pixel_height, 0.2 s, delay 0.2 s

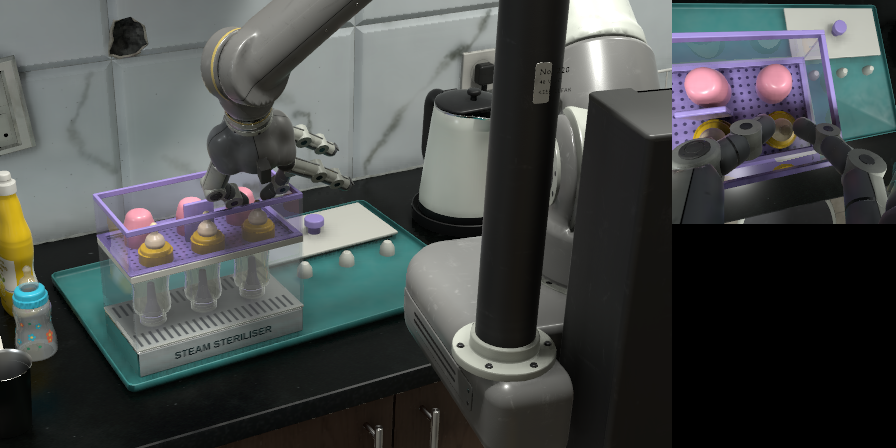R -108 650 1408, -2 84 54, 94 -18 31, 16, tips 0 -21 176, 30 123 159, 0 19 178, -30 122 159. Base. Camera 874, 0 44 90, 100 -1 0

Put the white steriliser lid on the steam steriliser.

R260153270498500501499t500500500i500501499m500500500r500502498 B500500500
